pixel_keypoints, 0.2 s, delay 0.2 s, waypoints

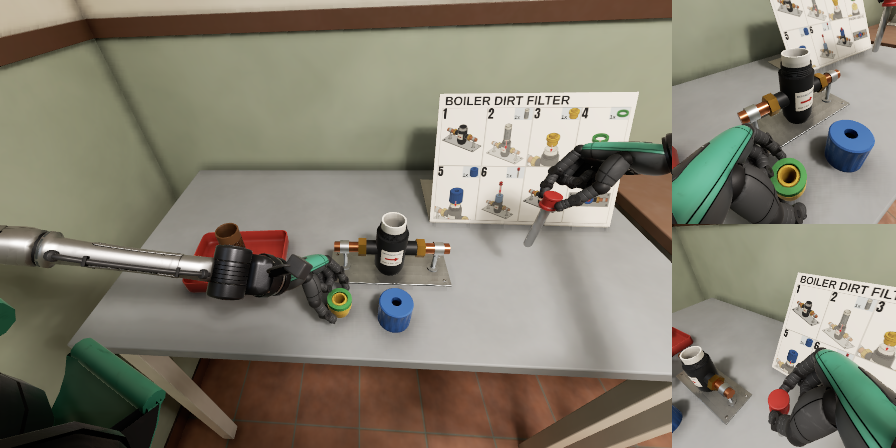R 368 -45 489, -55 70 45, -22 -65 73, 10, tips 15 29 124, 15 64 125, 7 45 62, -10 43 56, -22 42 51. L 4 142 543, 51 75 42, -36 64 -68, 37, tips 15 -10 125, 16 -81 126, 6 -44 74, -10 -40 66, -21 -39 59. Base. Head 27 38. Camera 503, -4 -74 -67

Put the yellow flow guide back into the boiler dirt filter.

R787370498720464507711453491t501512497i502488497m500500500r500499500l501499501 L464545500496628505505595495t500497500i500508500m500500499r500500500l500501500 B500500500 E499499
